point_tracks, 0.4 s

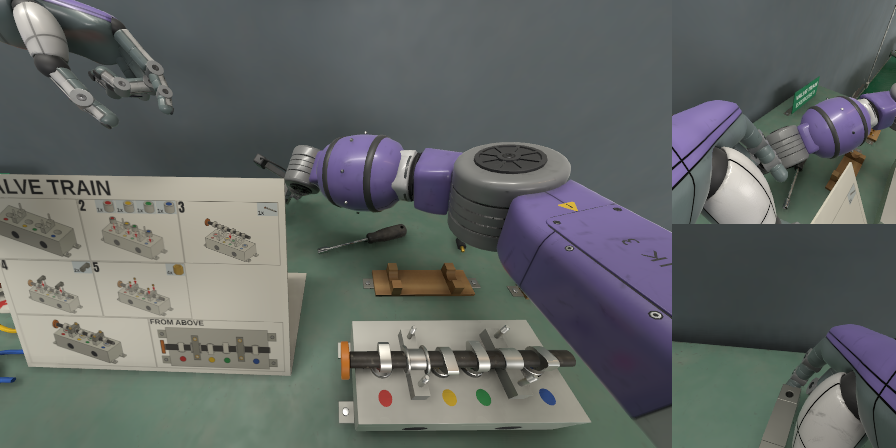R -144 -61 607, -50 58 65, 18 -66 73, 46, tips 15 5 124, 14 88 125, 6 44 64, -10 42 56. L -224 -130 251, 49 84 22, -64 52 -57, 25, tips 15 -19 125, 15 -75 125, 6 -43 74, -10 -40 66. Base. Head 0 42. Camera 414, 0 -74 -67
0: (299.4, 168.0, 0.529)
1: (277.5, 208.1, 0.583)
2: (286.1, 193.7, 0.631)
3: (0.015, 0.005, 0.124)
4: (0.014, 0.088, 0.125)
5: (0.006, 0.044, 0.064)
6: (-0.010, 0.042, 0.056)
10: (52.4, -8.6, 0.224)
11: (110.2, 111.3, 0.238)
12: (156.6, 102.4, 0.263)
13: (0.015, -0.019, 0.125)
14: (0.015, -0.075, 0.125)
15: (0.006, -0.043, 0.074)
16: (-0.010, -0.040, 0.066)
base: (0.000, 0.000, 0.000)
head: (-0.001, 0.739)

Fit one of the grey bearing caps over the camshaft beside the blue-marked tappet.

0: (315.2, 156.9, 0.506)
1: (291.9, 198.0, 0.565)
2: (298.0, 187.1, 0.602)
3: (0.016, 0.029, 0.122)
4: (0.016, 0.064, 0.123)
5: (0.006, 0.045, 0.063)
10: (52.6, -8.4, 0.224)
11: (110.4, 111.4, 0.238)
12: (156.6, 102.5, 0.264)
15: (0.006, -0.043, 0.075)
head: (-0.002, 0.738)
